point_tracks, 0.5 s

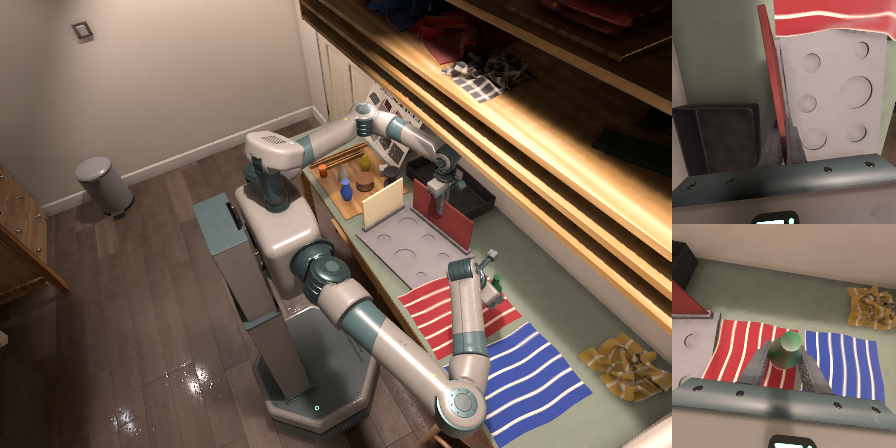R 484 211 1274, 59 32 74, 44 65 -63, 47. L 397 -54 1566, 11 65 75, -81 49 -31, 8. Base. Camera 1318, -11 -65 -75
0: (480.0, 283.5, 1.185)
1: (485.5, 283.9, 1.295)
2: (500.2, 300.2, 1.253)
10: (443.1, 185.7, 1.476)
11: (437.7, 210.4, 1.562)
12: (443.1, 206.8, 1.570)
base: (0.000, 0.000, 0.000)

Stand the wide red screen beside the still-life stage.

0: (479.9, 283.4, 1.185)
1: (486.1, 284.5, 1.293)
2: (499.5, 299.4, 1.255)
10: (442.6, 187.5, 1.482)
11: (438.0, 211.5, 1.569)
12: (442.0, 208.9, 1.575)
